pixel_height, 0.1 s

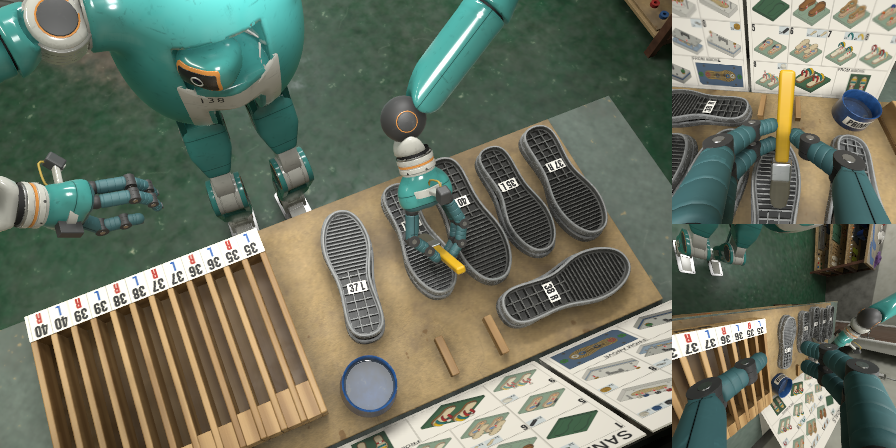R -306 811 355, 66 70 27, 65 -71 28, 36, tips 0 -27 146, 12 26 147, -12 26 147. L 160 950 334, 30 62 -72, -92 -1 -40, 10, tips 0 13 145, 12 -14 146, -12 -14 146. Base. Camera 1118, -2 93 38, 100 2 0

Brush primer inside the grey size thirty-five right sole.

R141209307500500500499t500500500i500500500m500500500 L443247166501500500490t500477488i500518493m500518492 B500500500
